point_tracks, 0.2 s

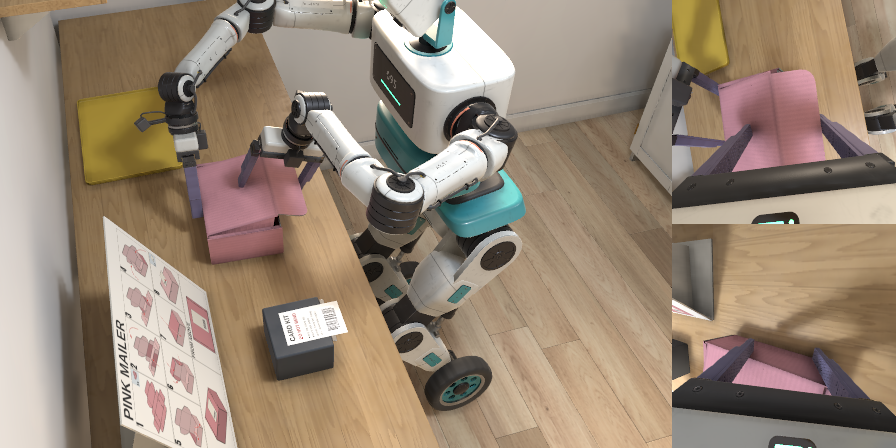R -312 -49 1653, 7 91 41, -23 -39 89, 109. L -142 -91 1632, -37 51 78, 92 6 40, 120. Base. Camera 1199, 1 -70 -72
0: (186.2, 149.8, 1.604)
1: (196.5, 211.9, 1.596)
2: (192.8, 191.0, 1.711)
10: (287.5, 149.6, 1.539)
11: (300.0, 184.1, 1.660)
12: (239.2, 179.0, 1.605)
base: (0.000, 0.000, 0.000)

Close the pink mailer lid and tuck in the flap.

0: (187.7, 150.4, 1.604)
1: (199.0, 212.3, 1.596)
2: (194.7, 191.5, 1.711)
10: (279.5, 148.7, 1.531)
11: (291.3, 183.3, 1.652)
12: (232.5, 178.7, 1.598)
